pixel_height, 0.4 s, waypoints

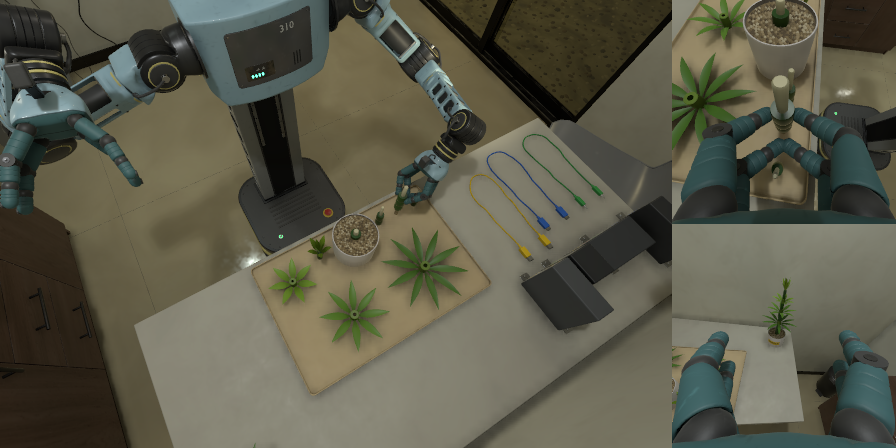R -335 403 236, 36 34 -87, -88 -19 -44, 112, tips 19 -66 131, 19 66 131, -19 66 131, -19 -66 131. L 197 815 459, -55 72 -43, -62 0 79, 17, tips 19 15 130, 19 -18 131, -19 -5 126, -19 5 126. Base. Camera 908, 1 91 42, 100 -1 0

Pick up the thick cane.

R076186505 L395190177500478501485t500473485i500543471m500528479r500472479 B500500500
